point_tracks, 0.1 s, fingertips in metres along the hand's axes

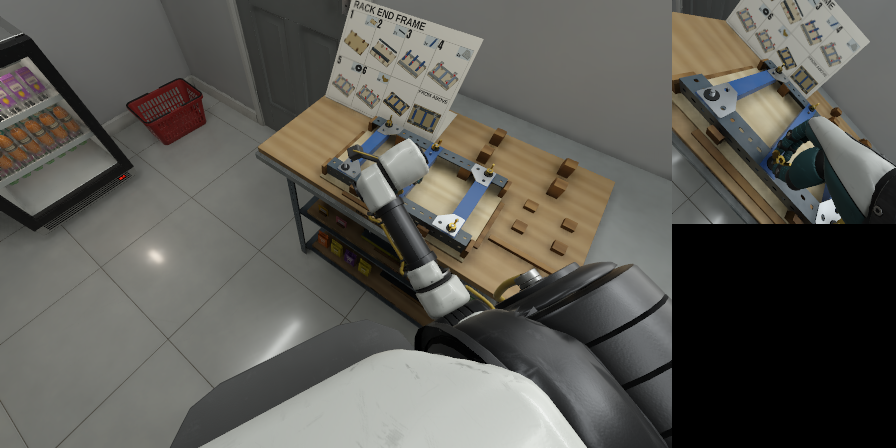R 151 -87 770, 0 54 84, 39 -77 50, 8, tips 15 34 125, 24 58 126, 6 58 125, -10 43 56, -22 42 51. Base. Head -26 57. Camera 709, 0 -54 -84
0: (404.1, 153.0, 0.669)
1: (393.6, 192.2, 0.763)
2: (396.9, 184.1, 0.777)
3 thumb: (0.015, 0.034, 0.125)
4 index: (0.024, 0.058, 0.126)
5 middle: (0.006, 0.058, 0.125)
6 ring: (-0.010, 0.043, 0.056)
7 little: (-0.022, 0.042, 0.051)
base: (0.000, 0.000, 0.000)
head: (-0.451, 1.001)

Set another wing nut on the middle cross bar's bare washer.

0: (404.7, 153.3, 0.670)
1: (394.3, 191.2, 0.766)
2: (396.6, 185.4, 0.776)
3 thumb: (0.017, 0.045, 0.122)
4 index: (0.023, 0.051, 0.124)
5 middle: (0.006, 0.054, 0.123)
6 ring: (-0.011, 0.043, 0.056)
7 little: (-0.021, 0.041, 0.052)
